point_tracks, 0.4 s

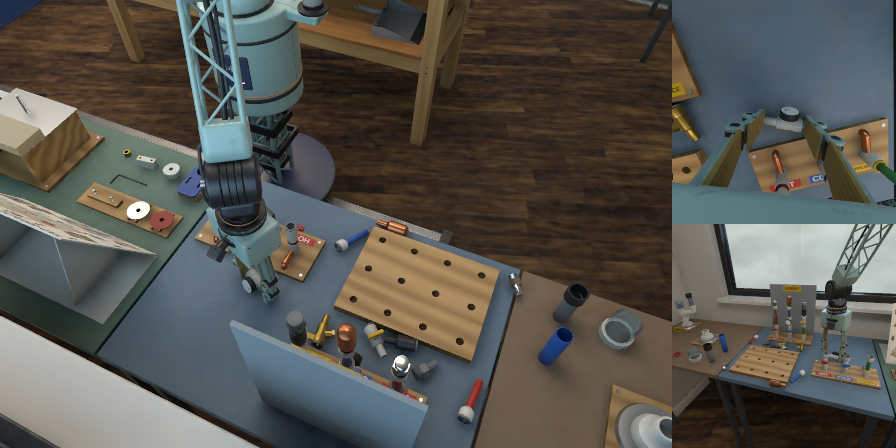R -173 124 1100, -1 58 82, -69 -60 41, 74. Base. Camera 977, -2 -60 -80
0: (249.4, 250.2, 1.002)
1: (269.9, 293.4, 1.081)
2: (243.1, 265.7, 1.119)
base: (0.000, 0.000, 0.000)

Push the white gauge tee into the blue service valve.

0: (248.8, 248.5, 0.997)
1: (268.1, 290.7, 1.078)
2: (243.8, 265.6, 1.113)
